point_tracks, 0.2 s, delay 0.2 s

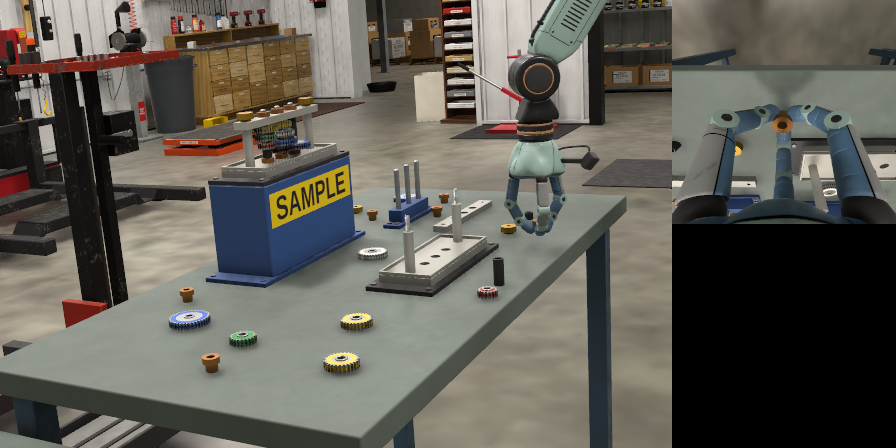R 340 6 1583, 8 97 23, -86 18 -47, 11, tips 0 -15 144, 11 6 143, -11 6 143. Base. Camera 438, -8 -97 -23
0: (535.0, 155.8, 1.556)
1: (544.2, 224.6, 1.590)
2: (530.3, 228.0, 1.576)
3: (0.000, -0.015, 0.144)
4: (0.011, 0.006, 0.143)
5: (-0.011, 0.006, 0.143)
base: (0.000, 0.000, 0.000)

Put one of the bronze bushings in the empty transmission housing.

0: (533.7, 117.9, 1.541)
1: (540.5, 188.7, 1.573)
2: (531.4, 190.7, 1.564)
3: (0.000, -0.009, 0.141)
4: (0.003, 0.001, 0.139)
5: (-0.003, 0.002, 0.139)
